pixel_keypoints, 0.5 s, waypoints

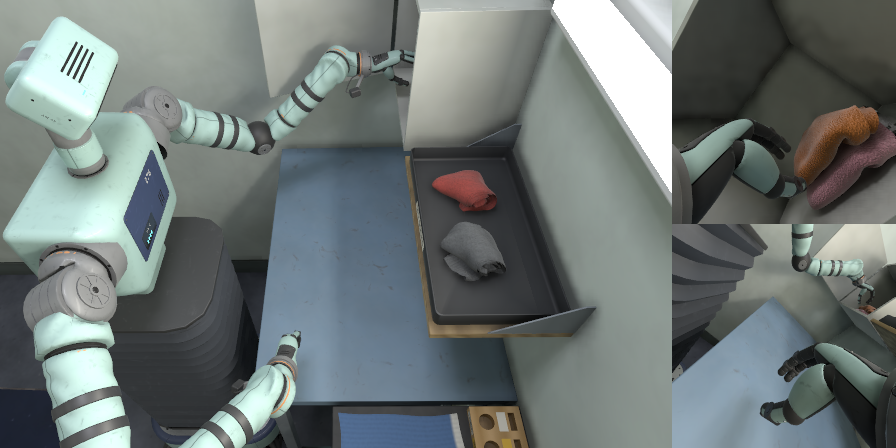R -102 297 1014, 7 46 88, 18 -88 44, 40, tips 13 13 104, 17 65 105, 4 66 105. L 197 -383 1162, 78 34 53, -62 53 57, 36, tips 12 -15 105, 18 -63 105, 4 -63 105. Base. Camera 1072, -2 -63 -77

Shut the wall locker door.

R445677500451713502457677499t500500500i500500500m500500500 L519228455544282461559263466t500499500i500500500m500499500
